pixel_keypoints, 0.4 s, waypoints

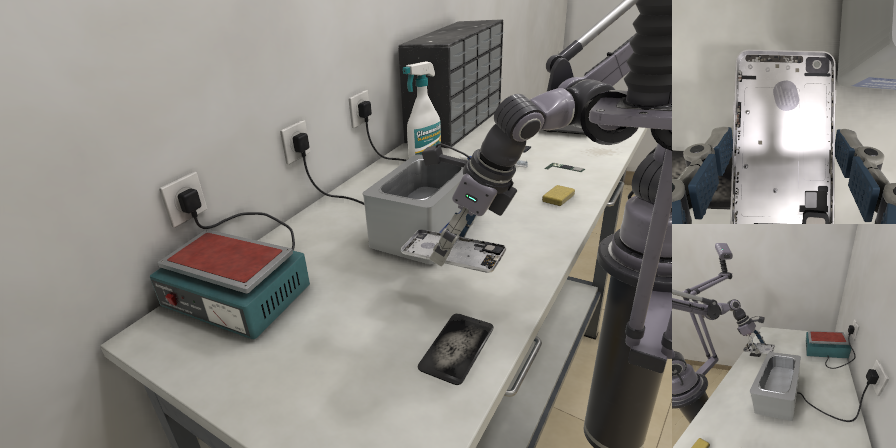R 187 31 785, -22 72 66, 55 -46 69, 77. Camera 536, -13 -87 -48

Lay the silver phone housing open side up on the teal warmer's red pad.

R550407507514512510540476502
